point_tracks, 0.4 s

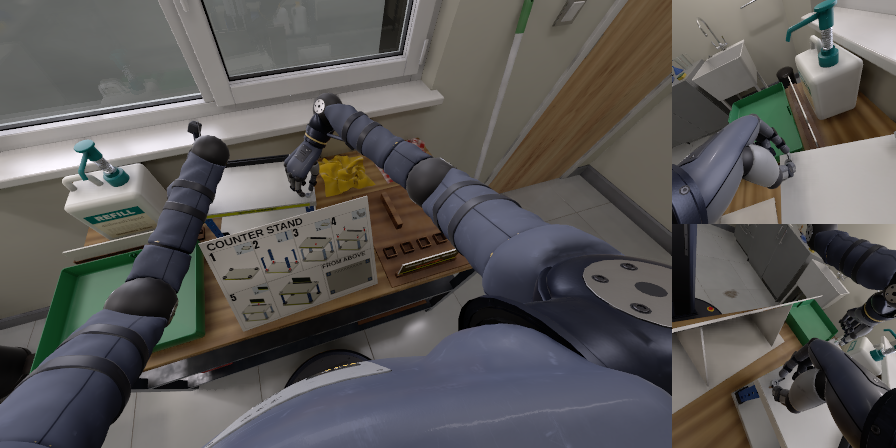R -84 -96 718, 0 55 84, -71 58 -39, 6, tips 15 32 124, 15 62 125, 6 44 74, -10 40 66, -21 39 59. L -381 -59 690, -9 33 94, 91 -35 21, 6, tips 15 -31 124, 16 -62 126, 6 -44 74, -10 -40 66, -21 -39 59. Base. Head -20 57. Camera 772, 0 -54 -84
0: (301.2, 157.1, 0.618)
1: (309.2, 186.9, 0.723)
2: (302.2, 191.8, 0.713)
3: (0.015, 0.032, 0.124)
4: (0.015, 0.062, 0.125)
5: (0.006, 0.044, 0.074)
6: (-0.010, 0.040, 0.066)
7: (-0.021, 0.039, 0.059)
10: (173.9, 180.1, 0.578)
11: (201.1, 200.1, 0.693)
12: (191.1, 203.3, 0.688)
13: (0.015, -0.031, 0.124)
14: (0.016, -0.062, 0.126)
15: (0.006, -0.044, 0.074)
16: (-0.010, -0.040, 0.066)
17: (-0.021, -0.039, 0.059)
base: (0.000, 0.000, 0.000)
head: (-0.350, 0.994)

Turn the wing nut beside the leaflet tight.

0: (301.2, 160.0, 0.626)
1: (310.3, 190.7, 0.728)
2: (301.5, 192.3, 0.724)
10: (170.8, 183.6, 0.587)
11: (203.1, 205.3, 0.699)
12: (193.9, 204.5, 0.701)
13: (0.014, -0.032, 0.124)
base: (0.000, 0.000, -0.001)
head: (-0.349, 0.994)
